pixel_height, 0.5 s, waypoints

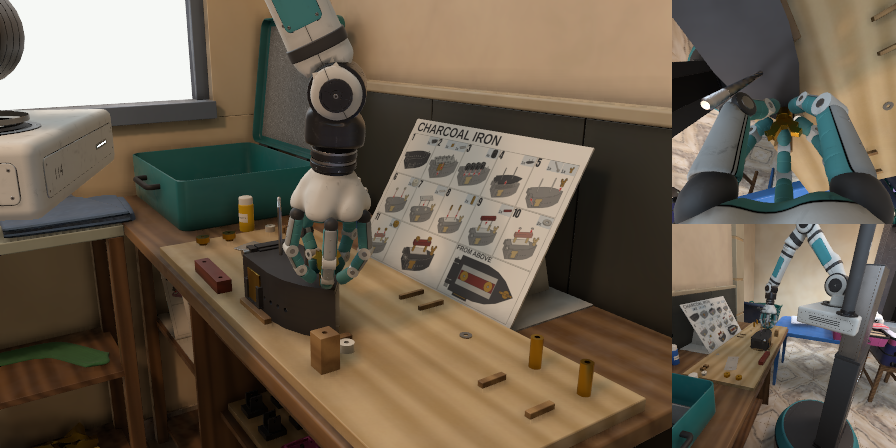R -16 312 816, -7 99 12, 61 14 -78, 28, tips 0 -22 147, 21 -7 146, 13 18 147, -13 18 147, -21 -7 147. Base. Camera 428, 0 29 96, 100 1 0

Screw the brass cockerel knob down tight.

R326270115509380486501t500500500i499500500m500500500r500500500l500500500 B500500500
